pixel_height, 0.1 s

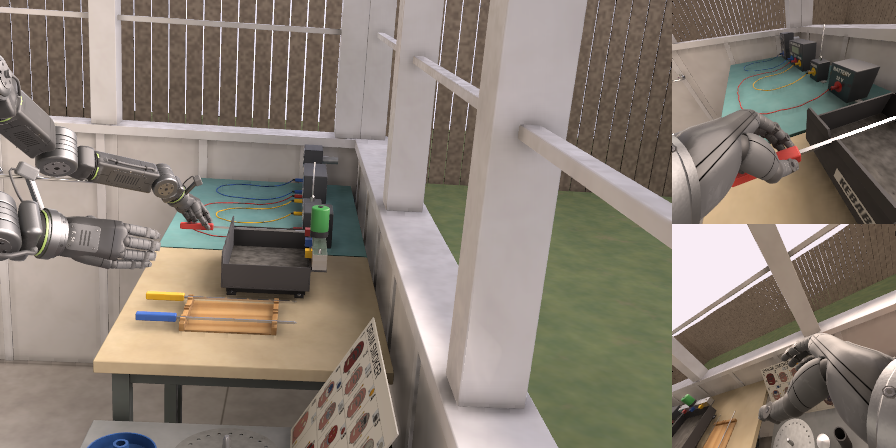R -273 356 1058, 21 34 92, 98 0 -22, 64, tips 13 1 105, 18 78 106, 3 78 105, -10 78 102, -23 79 90. L -311 647 2052, 55 83 0, 5 -4 -100, 11, tips 13 -27 104, 20 -51 105, 7 -51 105, -9 -36 47, -18 -35 42. Base. Camera 753, 2 29 96, 100 -7 0

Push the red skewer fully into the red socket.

R127234397500500500501t500500500i500500500m500500500r500500500l500500500 L206224106500500501489t500500500r500500500l500500500 B500500500
